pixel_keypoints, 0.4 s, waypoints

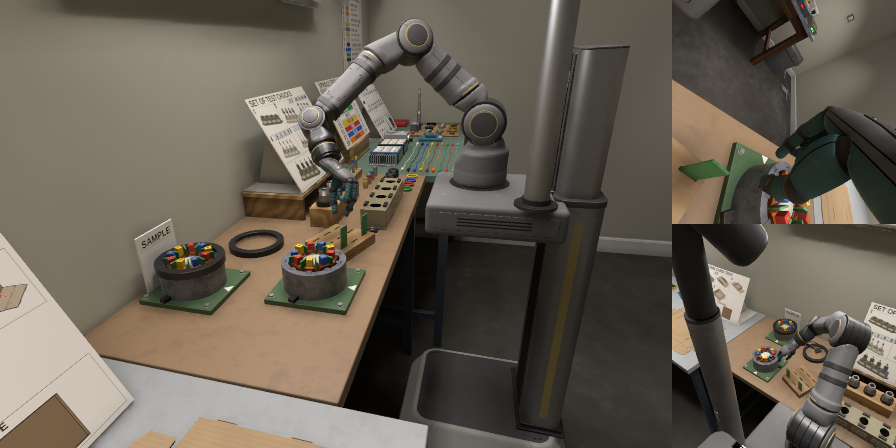R 11 -31 922, -11 99 11, 70 16 -70, 13, tips 13 22 104, 13 58 106, 6 37 58. Base. Camera 1274, -5 -92 -38

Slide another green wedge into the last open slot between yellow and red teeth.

R512407543501483544514486542t500500500i500500500m500500502
